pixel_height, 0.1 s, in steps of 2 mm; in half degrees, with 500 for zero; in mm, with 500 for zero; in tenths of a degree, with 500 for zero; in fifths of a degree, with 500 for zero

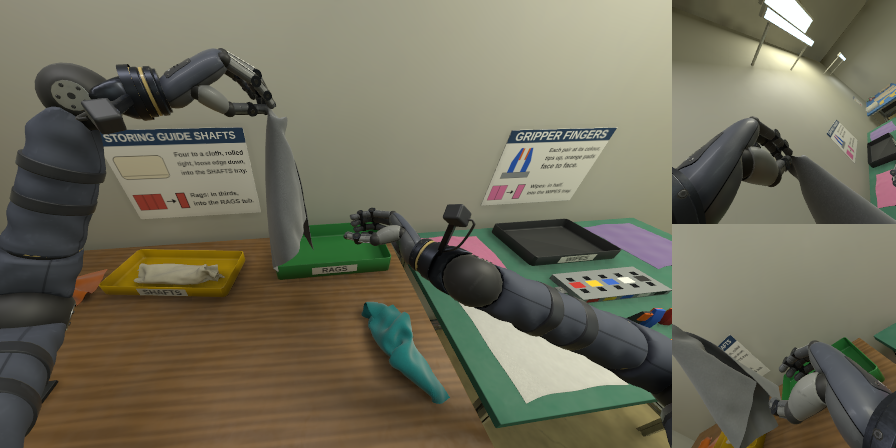R 37 262 377, -95 17 27, 27 -5 96, 40, tips 15 19 124, 21 75 125, 4 74 125, -12 75 122, -28 77 109. L -123 50 425, 68 55 49, -52 83 -21, 0, tips 15 -46 121, 21 -59 125, 4 -54 124, -13 -51 122, -27 -54 110. Base. Head 0 34. Camera 1386, 0 56 83, 100 0 0

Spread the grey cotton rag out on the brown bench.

R353226562500500500501t500500500i500500500m500500500r500501500l500501500 L262107668t503480489i498518493m500507497r500500500 B500500500 E500500
